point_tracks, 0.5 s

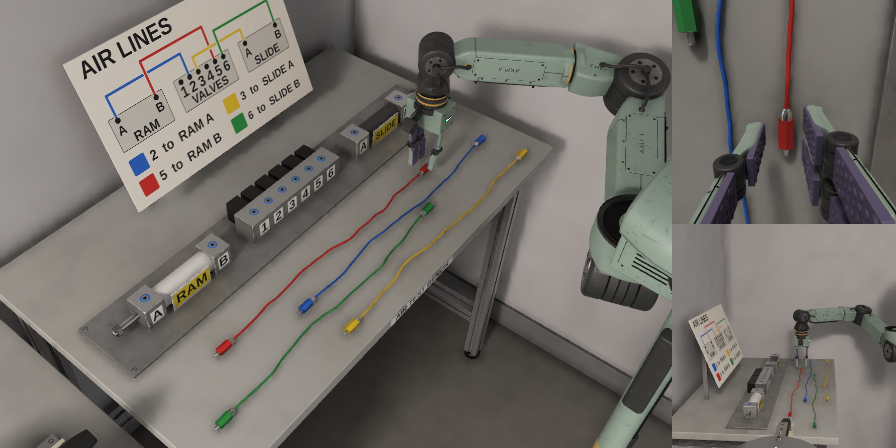R 185 -139 1535, 0 69 72, -77 -46 44, 28. Base. Camera 1879, 0 -69 -72
0: (429.2, 110.0, 1.448)
1: (433.2, 161.1, 1.524)
2: (414.5, 151.5, 1.545)
base: (0.000, 0.000, 0.000)

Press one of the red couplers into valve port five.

0: (426.6, 120.9, 1.469)
1: (425.3, 168.0, 1.551)
2: (417.5, 163.9, 1.560)
